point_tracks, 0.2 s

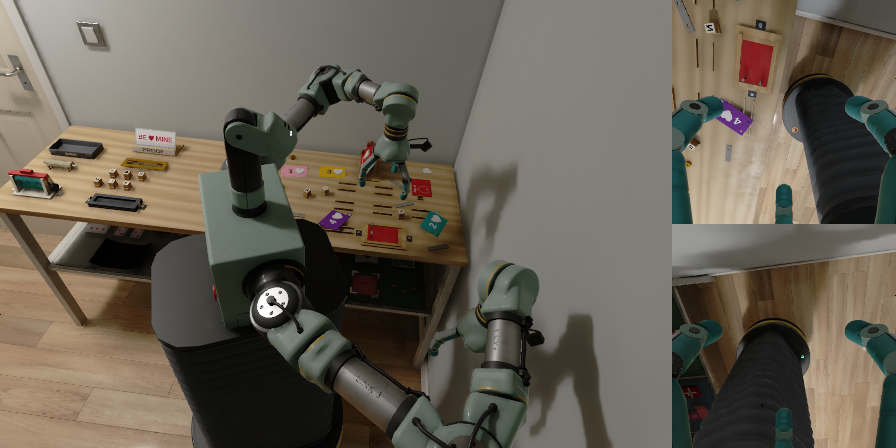R 269 273 834, -5 72 70, -68 48 -55, 119, tips 0 -68 147, 58 34 147, -58 34 147. L 142 -117 1141, -5 72 69, 58 59 -57, 118, tips 0 68 147, 58 -33 147, -58 -33 147. Base. Camera 990, 5 -72 -69
0: (485.6, 325.3, 0.750)
1: (484.3, 335.7, 0.872)
2: (449.4, 381.3, 0.796)
3: (0.000, -0.068, 0.147)
4: (0.058, 0.034, 0.147)
5: (-0.058, 0.034, 0.147)
10: (392.4, 143.8, 1.059)
11: (402.7, 194.3, 1.102)
12: (370.3, 168.0, 1.181)
13: (0.000, 0.068, 0.147)
14: (0.058, -0.033, 0.147)
15: (-0.058, -0.033, 0.147)
base: (0.000, 0.000, 0.000)

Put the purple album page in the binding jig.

0: (485.6, 325.4, 0.750)
1: (482.6, 338.1, 0.867)
2: (451.5, 378.6, 0.800)
3: (0.000, -0.063, 0.147)
4: (0.049, 0.029, 0.147)
5: (-0.049, 0.029, 0.147)
10: (385.8, 146.4, 1.085)
11: (398.4, 191.2, 1.143)
12: (362.3, 173.7, 1.192)
13: (0.000, 0.063, 0.147)
14: (0.048, -0.028, 0.147)
15: (-0.048, -0.028, 0.147)
